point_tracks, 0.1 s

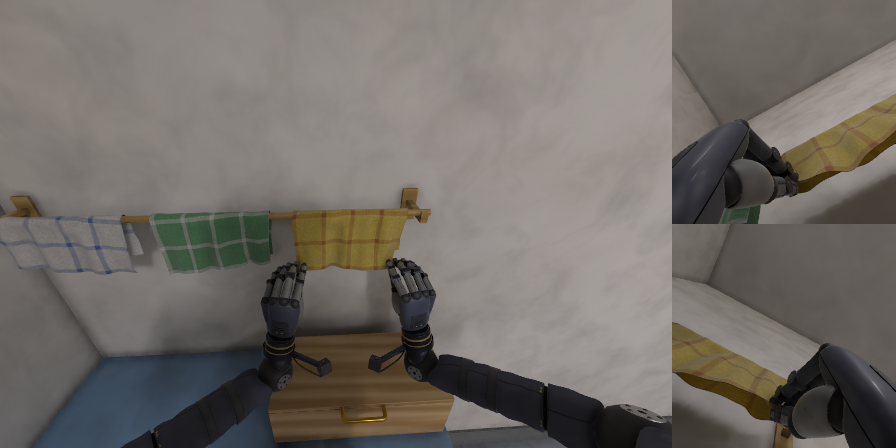R 122 90 551, -27 -84 47, 3 -49 -87, 0, tips 15 40 125, 21 50 125, 4 47 126, -13 47 121, -27 49 109. L -76 97 543, 17 -85 50, -4 50 87, 0, tips 14 -41 126, 21 -51 126, 4 -51 126, -12 -47 122, -27 -49 109. Base. Head -3 28. Camera 757, 0 -88 -47
0: (414.2, 321.2, 0.495)
1: (390.2, 266.2, 0.560)
2: (392.3, 263.0, 0.543)
3: (0.015, 0.040, 0.125)
4: (0.021, 0.050, 0.125)
5: (0.004, 0.047, 0.126)
6: (-0.013, 0.047, 0.121)
7: (-0.027, 0.049, 0.109)
10: (284.4, 328.0, 0.484)
11: (300.0, 270.2, 0.552)
12: (299.2, 267.0, 0.534)
13: (0.014, -0.041, 0.126)
14: (0.021, -0.051, 0.126)
15: (0.004, -0.051, 0.126)
16: (-0.012, -0.047, 0.122)
17: (-0.027, -0.049, 0.109)
base: (0.000, 0.000, 0.000)
head: (-0.053, 0.487)

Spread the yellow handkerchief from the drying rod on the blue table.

0: (417.5, 330.5, 0.479)
1: (392.3, 272.8, 0.544)
2: (394.6, 269.6, 0.526)
3: (0.017, 0.057, 0.119)
4: (0.020, 0.040, 0.122)
5: (0.005, 0.042, 0.123)
6: (-0.012, 0.048, 0.122)
10: (282.6, 337.3, 0.466)
11: (299.5, 276.7, 0.535)
12: (298.6, 273.5, 0.518)
13: (0.016, -0.062, 0.119)
14: (0.020, -0.039, 0.121)
15: (0.005, -0.045, 0.124)
